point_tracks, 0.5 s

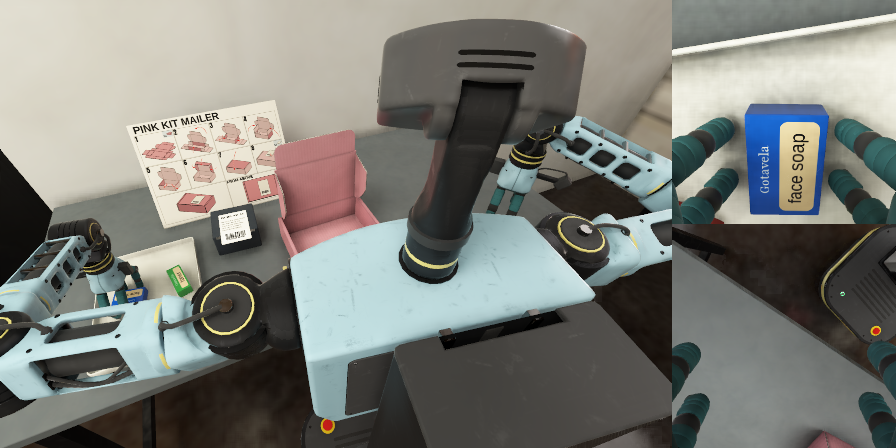R 376 -30 741, 1 71 70, -53 60 -60, 102, tips 19 -59 131, 19 59 131, -19 58 131, -19 -59 131. L -504 182 787, 0 71 71, -25 -68 69, 61, tips 19 39 131, 19 -38 131, -19 -38 131, -19 38 131. Base. Camera 701, 0 -71 -70
0: (520.5, 166.0, 0.656)
1: (505.6, 195.1, 0.777)
2: (493.5, 226.0, 0.704)
3: (0.019, -0.059, 0.131)
4: (0.019, 0.059, 0.131)
5: (-0.019, 0.058, 0.131)
6: (-0.019, -0.059, 0.131)
10: (102.4, 267.6, 0.703)
11: (130.5, 284.4, 0.815)
12: (124.1, 312.4, 0.760)
13: (0.019, 0.039, 0.131)
14: (0.019, -0.038, 0.131)
15: (-0.019, -0.038, 0.131)
16: (-0.019, 0.038, 0.131)
base: (0.000, 0.000, 0.000)

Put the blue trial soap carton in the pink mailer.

0: (520.8, 166.1, 0.656)
1: (505.7, 195.2, 0.777)
2: (493.6, 226.1, 0.704)
4: (0.019, 0.058, 0.131)
10: (102.9, 267.9, 0.703)
11: (130.6, 286.1, 0.812)
12: (125.0, 310.6, 0.764)
13: (0.019, 0.034, 0.131)
14: (0.019, -0.033, 0.131)
15: (-0.019, -0.033, 0.131)
16: (-0.019, 0.033, 0.131)
base: (0.000, 0.000, -0.001)
